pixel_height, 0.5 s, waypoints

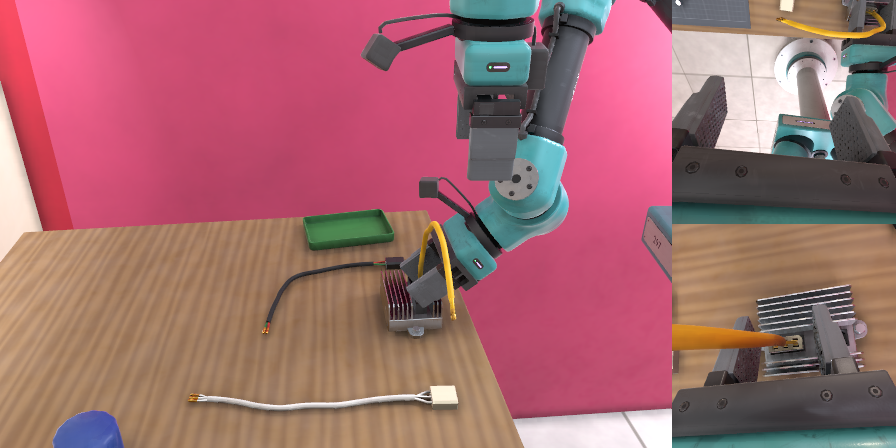R 98 485 737, -79 61 -5, -6 0 100, 49. L 133 221 567, 0 100 0, 7 0 100, 94. Camera 548, -1 47 88, 100 3 0

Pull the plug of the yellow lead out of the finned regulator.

R417281063500500500455 L482144328
